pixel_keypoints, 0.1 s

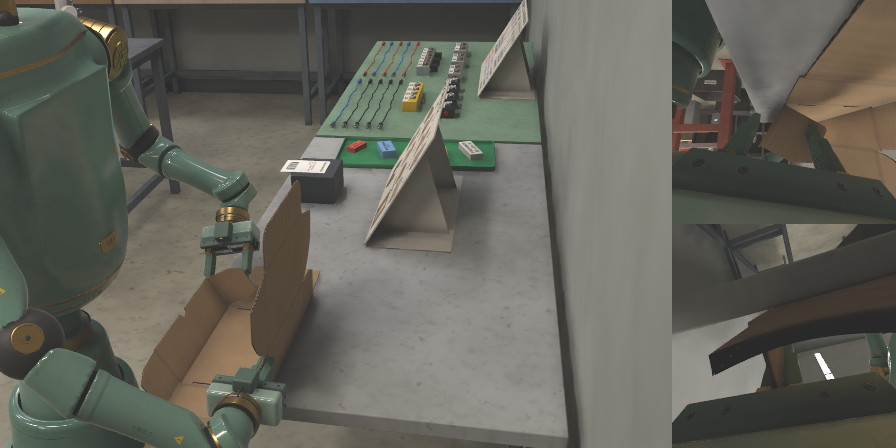R -113 228 1216, 22 -38 90, -98 -9 20, 3. L -215 115 1479, -2 88 -47, 95 -13 -28, 64. Base. Camera 805, -4 -89 -45

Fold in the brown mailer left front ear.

R405775500435710501425707500 L395507496409584496370591496 B500500500
